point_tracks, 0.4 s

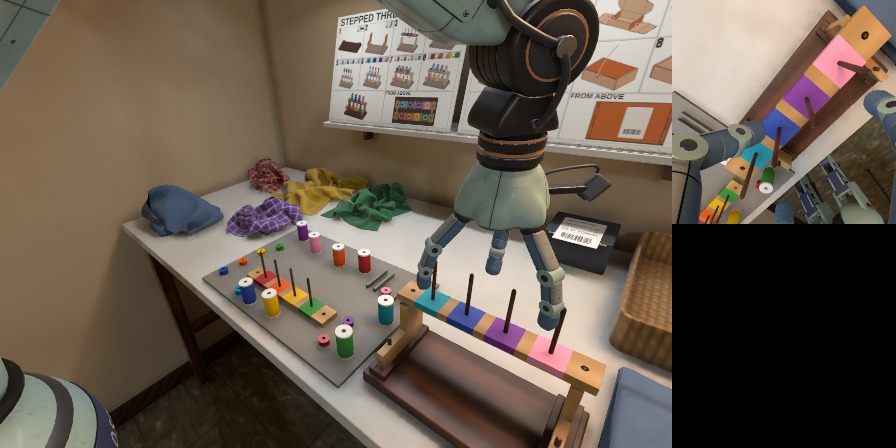R 187 66 405, 10 86 49, -56 46 -69, 103, tips 0 -26 146, 66 39 147, -66 39 147. Base. Camera 1228, -8 -89 -46
0: (502.3, 186.6, 0.346)
1: (498.4, 250.5, 0.448)
2: (474.0, 308.2, 0.363)
3: (0.000, -0.026, 0.146)
4: (0.066, 0.039, 0.147)
5: (-0.066, 0.039, 0.147)
base: (0.000, 0.000, 0.000)

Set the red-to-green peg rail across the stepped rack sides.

0: (431.1, 129.8, 0.366)
1: (417.7, 202.1, 0.478)
2: (432.5, 250.8, 0.372)
5: (-0.066, 0.038, 0.147)
